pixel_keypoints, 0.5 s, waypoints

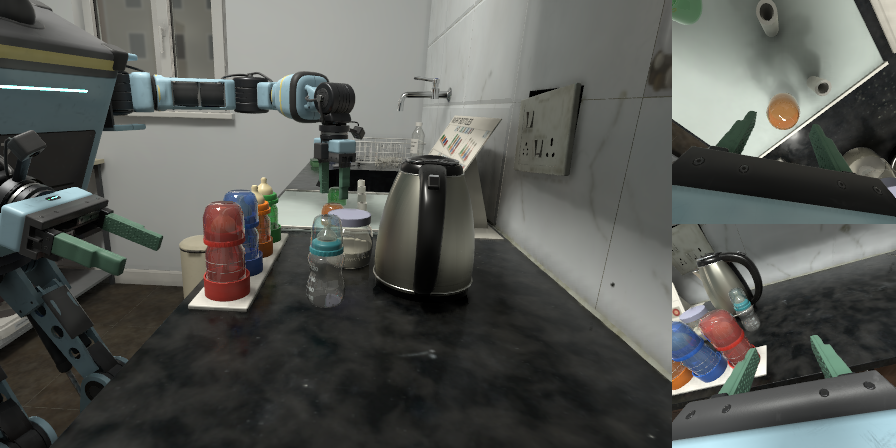R -241 32 484, 92 38 3, -9 27 -96, 72. L -5 -78 959, -1 96 27, 54 23 -81, 75. Base. Camera 276, 3 -96 -27

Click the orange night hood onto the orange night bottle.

R204481500 L496412518507493519486481517 B500500500
